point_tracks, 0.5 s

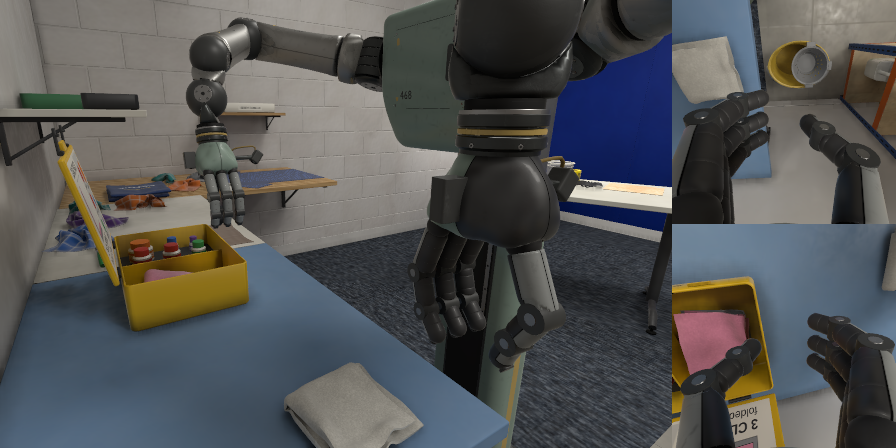R -227 -13 759, 10 99 9, 51 2 -86, 46, tips 0 -32 145, 23 31 147, 0 31 147, -23 31 147. L 117 89 312, 0 96 27, 43 25 -87, 31, tips 0 25 145, 23 -23 147, 0 -23 147, -23 -23 146. Base. Camera 412, 1 -96 -28
0: (213.6, 156.0, 0.749)
1: (217.5, 216.2, 0.788)
2: (225.9, 216.5, 0.731)
3: (0.000, -0.032, 0.145)
4: (0.023, 0.031, 0.147)
5: (0.000, 0.031, 0.147)
6: (-0.023, 0.031, 0.147)
10: (493.3, 186.8, 0.279)
11: (502.2, 347.3, 0.290)
12: (455.5, 316.8, 0.334)
13: (0.000, 0.025, 0.145)
14: (0.023, -0.023, 0.147)
15: (0.000, -0.023, 0.147)
16: (-0.023, -0.023, 0.146)
base: (0.000, 0.000, 0.000)

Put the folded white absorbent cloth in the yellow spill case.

0: (233.3, 170.2, 0.702)
1: (237.0, 233.8, 0.740)
2: (248.4, 234.8, 0.684)
10: (493.7, 187.4, 0.279)
11: (502.7, 348.2, 0.290)
12: (455.7, 317.4, 0.334)
15: (0.000, -0.024, 0.146)
